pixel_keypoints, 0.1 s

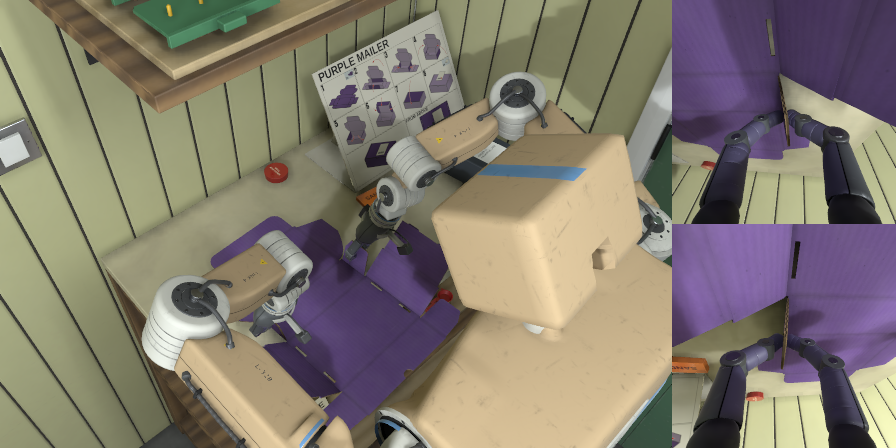R 43 60 1305, -31 51 80, -67 47 -57, 0, tips 0 -7 146, 0 7 146. L -125 189 1190, -17 40 90, -72 58 -39, 0, tips 0 8 146, 0 -7 146. Base. Camera 1053, 0 -67 -74

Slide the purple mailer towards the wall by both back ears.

R535493505519531506511540504t500508496i500488494 L434610506426642506434632506t500492497i500511495 B500500500
